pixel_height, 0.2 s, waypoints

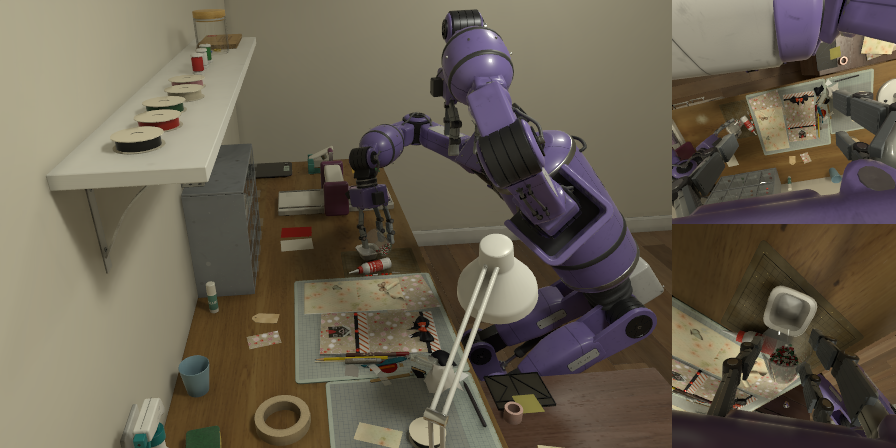R 96 789 1472, 13 96 -26, 86 3 51, 62. L 260 395 1179, 2 100 0, 8 0 -100, 128. Camera 869, -1 45 89, 100 3 0

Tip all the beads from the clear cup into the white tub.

R374238079493500494497 L456143473
